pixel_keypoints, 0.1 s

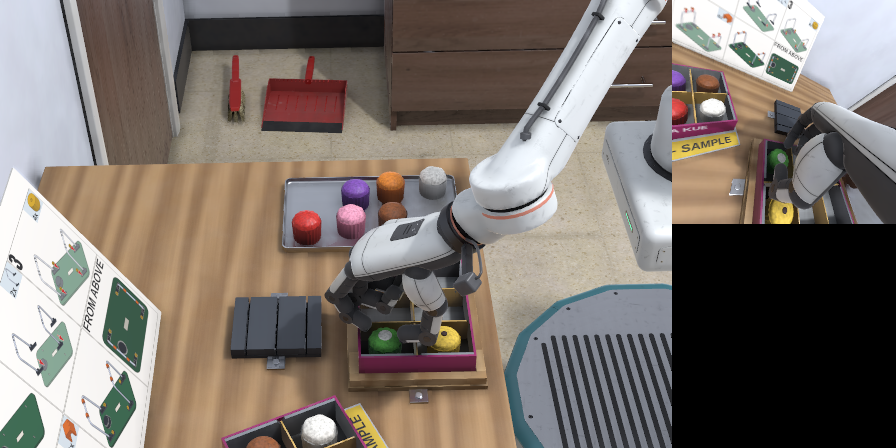R 63 143 1381, -2 78 62, -93 -25 28, 19, tips 24 38 155, 24 95 157, 9 62 106, -14 57 94, -31 56 84. Camera 1051, -2 -76 -64

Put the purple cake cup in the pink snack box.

R553563503560672504536661503t500500500i500500500m500500500r500500500l500500500
